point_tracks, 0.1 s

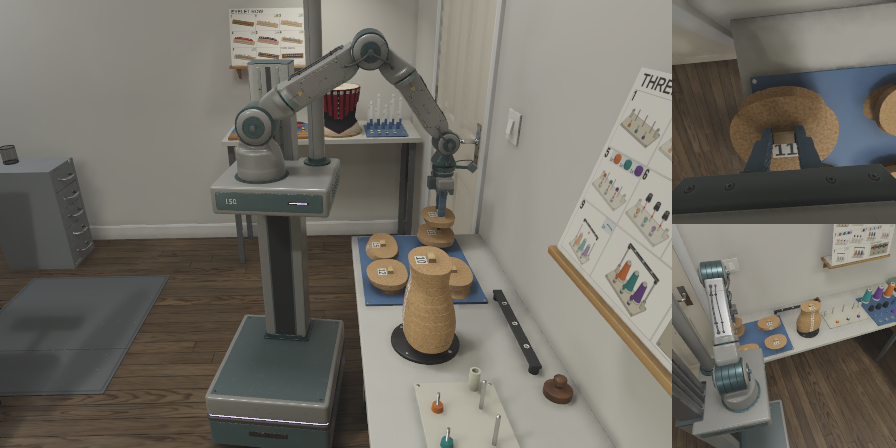R 330 -43 1561, 2 91 42, 1 42 -91, 27. Base. Camera 740, -2 -91 -42
0: (442.0, 173.6, 1.510)
1: (437.7, 206.6, 1.582)
2: (440.8, 212.6, 1.540)
base: (0.000, 0.000, 0.000)

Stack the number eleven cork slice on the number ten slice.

0: (442.9, 160.2, 1.473)
1: (438.7, 195.1, 1.542)
2: (441.3, 199.9, 1.506)
